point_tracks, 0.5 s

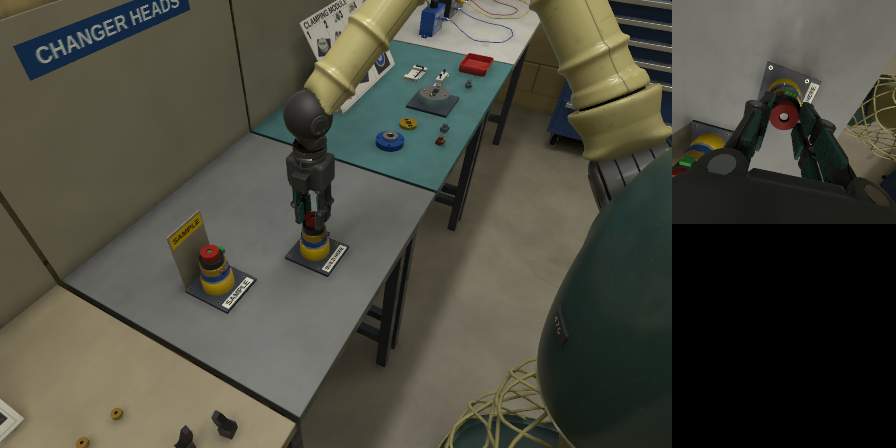R -48 -22 935, 0 73 69, 90 30 -32, 33. Camera 755, 0 -72 -70
0: (309.8, 166.1, 0.853)
1: (300.9, 208.9, 0.944)
2: (323.3, 216.4, 0.927)

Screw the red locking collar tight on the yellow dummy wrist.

0: (310.0, 166.7, 0.852)
1: (313.1, 206.2, 0.950)
2: (311.7, 219.9, 0.920)
